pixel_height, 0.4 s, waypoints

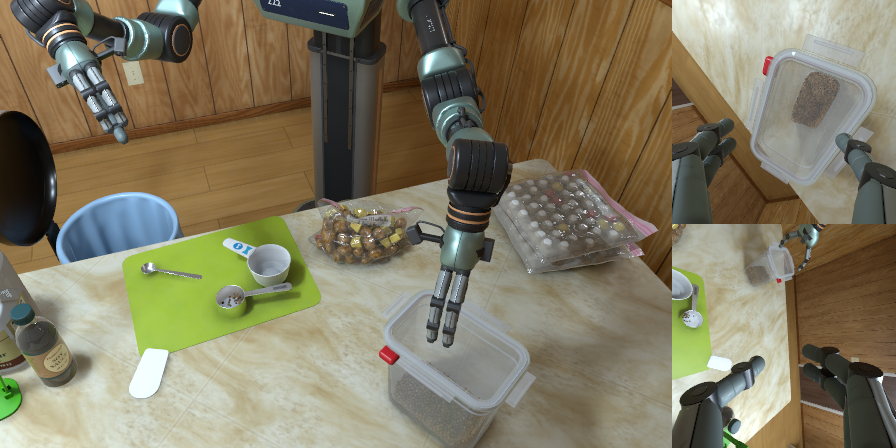R -341 521 735, 54 53 -66, 17 -83 -53, 40, tips 0 -30 145, 12 28 146, -12 28 146. L 172 708 516, -8 92 -38, 40 38 83, 111, tips 0 66 146, 12 -62 147, -12 -61 147. Camera 974, 0 71 71, 100 0 0

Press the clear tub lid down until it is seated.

R116127453t500500500i500500500m500500500 L455320261492488511489t500494500i500507500m500506500
